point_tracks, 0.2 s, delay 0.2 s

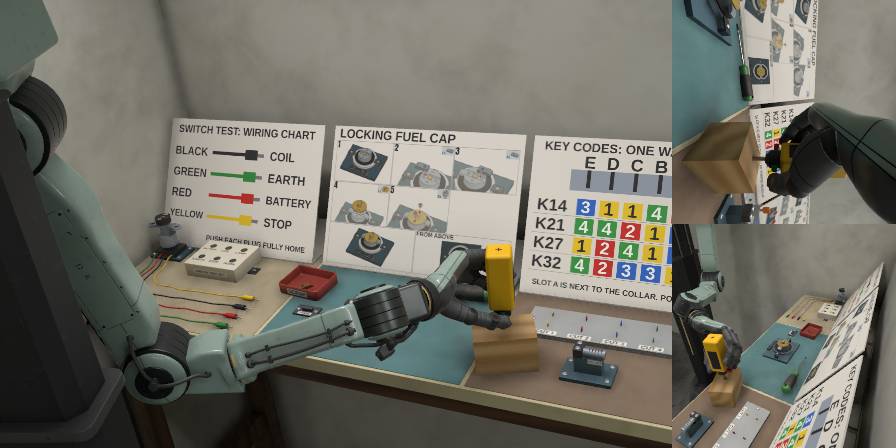R 270 131 1455, 90 33 28, 4 -71 70, 52, tips 20 21 149, 27 91 150, 5 91 150, -16 92 145. Camera 949, -16 -87 -46
0: (434.7, 279.4, 1.421)
1: (499.7, 318.8, 1.430)
2: (495.7, 285.4, 1.480)
3: (0.020, 0.021, 0.149)
4: (0.027, 0.091, 0.150)
5: (0.005, 0.091, 0.150)
6: (-0.016, 0.092, 0.145)

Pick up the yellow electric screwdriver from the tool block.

0: (435.7, 263.9, 1.415)
1: (497.6, 310.6, 1.420)
2: (493.7, 277.7, 1.480)
3: (0.020, 0.018, 0.149)
4: (0.028, 0.094, 0.150)
5: (0.005, 0.095, 0.150)
6: (-0.016, 0.095, 0.146)
